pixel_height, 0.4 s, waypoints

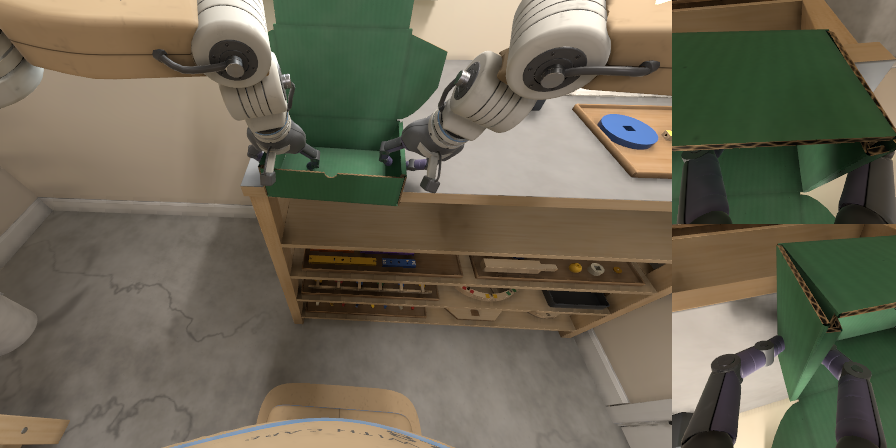R 124 354 419, -20 84 50, -95 -29 10, 13, tips 0 -6 144, 0 23 145. L -95 369 441, 1 88 47, -100 -3 7, 69, tips 0 44 146, 0 -42 146. Base. Head 3 52. Camera 389, 0 79 61, 100 0 0

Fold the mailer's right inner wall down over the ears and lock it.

R399163038501500508488t500522487i500474490 L289166011499500503514t500501500i500487501 B500500500
